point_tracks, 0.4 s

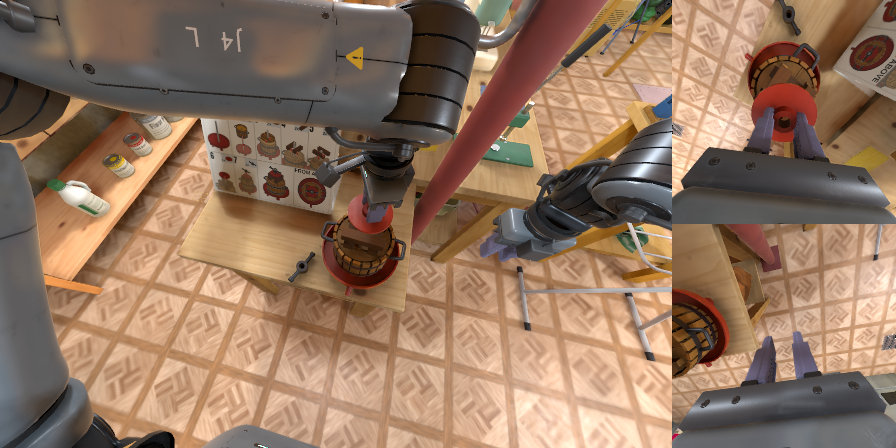R 331 57 466, 0 46 89, 97 22 -11, 26. L 70 -31 435, 0 46 89, -13 -88 45, 30. Base. Camera 645, 0 -46 -89
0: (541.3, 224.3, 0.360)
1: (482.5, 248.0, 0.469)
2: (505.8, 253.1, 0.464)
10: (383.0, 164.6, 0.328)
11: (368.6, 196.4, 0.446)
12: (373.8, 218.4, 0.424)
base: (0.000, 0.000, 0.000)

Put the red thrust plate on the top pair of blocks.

0: (541.4, 224.2, 0.360)
1: (482.6, 247.9, 0.469)
2: (505.8, 253.0, 0.464)
10: (381.0, 172.7, 0.347)
11: (369.4, 207.6, 0.458)
12: (371.5, 216.3, 0.448)
